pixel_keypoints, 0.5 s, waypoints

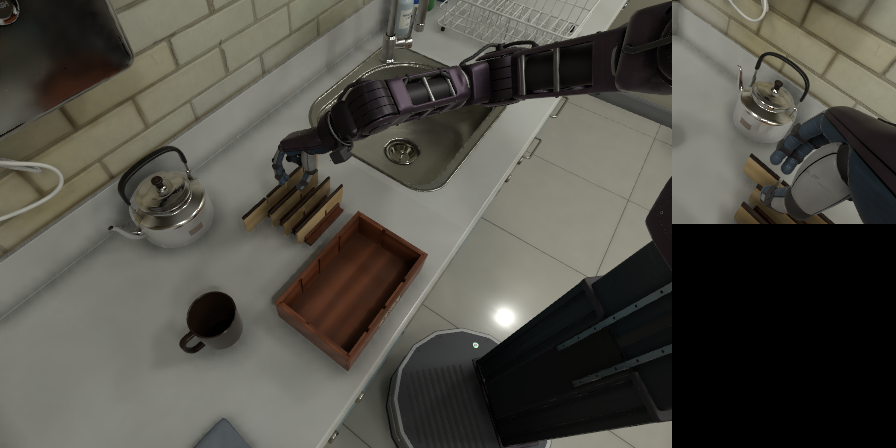R -78 -76 680, -21 71 67, -90 -41 15, 19, tips 13 24 104, 20 55 105, 5 55 105, -8 34 55, -18 33 50. Base. Camera 727, 2 -55 -84

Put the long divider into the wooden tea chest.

R436360680450431680435416690i500499500r500500500l500500500 B500500500
